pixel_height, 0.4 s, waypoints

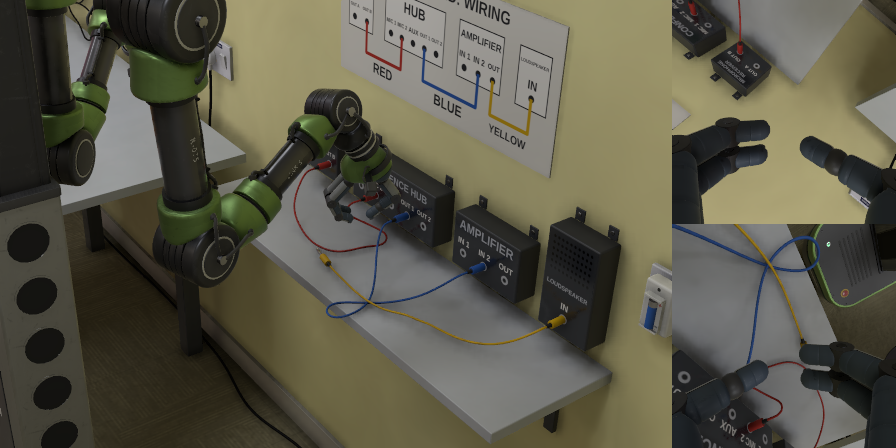R 51 932 1627, -10 99 10, -98 -8 -18, 25, tips 0 -21 129, 12 20 130, -12 20 130. L -296 814 2015, 72 66 23, -66 53 54, 24, tips 0 22 129, 12 -20 131, -12 -20 131. Base. Camera 1070, 1 50 86, 100 -1 0

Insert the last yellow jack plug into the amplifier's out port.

R326223090496474491501t500499500i500500500m500500500 L188073256500500500500t500500500i500500500m500501500 B500500500
